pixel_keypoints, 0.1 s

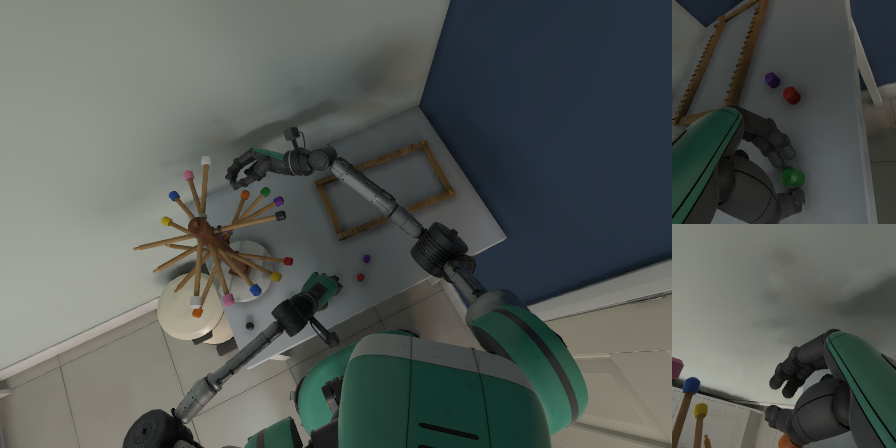R -241 -103 946, -78 63 0, -53 -66 54, 14, tips 15 32 125, 24 61 126, 6 61 125, -10 40 66, -21 39 59. L -22 196 1054, 1 34 94, -59 76 -27, 28, tips 15 -25 124, 23 -68 125, 6 -68 125, -10 -40 66, -21 -39 59. Base. Camera 1079, -1 -34 -94

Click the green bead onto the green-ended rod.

R438387500t500500500i500500500m500500500r500500500l499500500 L489596503484621502497595504t500500500i500501500m500500500r500500501l501500500 B500500500
